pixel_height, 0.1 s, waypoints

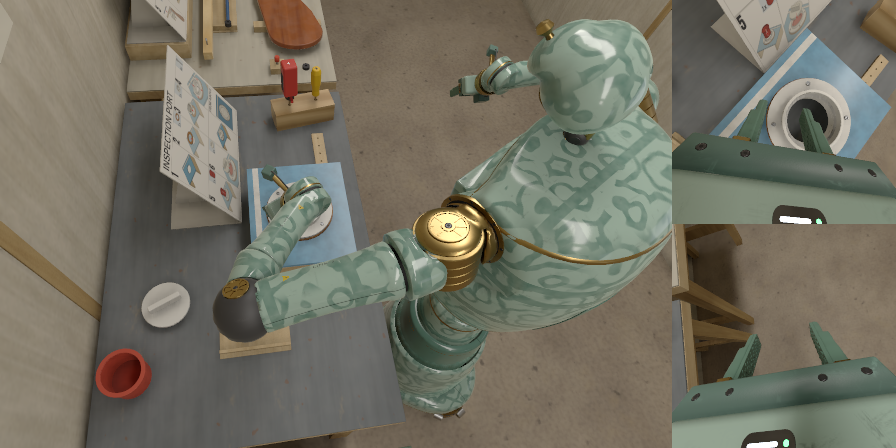R 452 923 991, -10 82 57, 99 1 16, 68. L -74 905 556, -33 84 43, 79 0 61, 46. Base. Camera 1091, 6 87 49, 100 -7 0

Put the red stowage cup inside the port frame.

R465091169500501500500 L262222178500482500500 B500500500
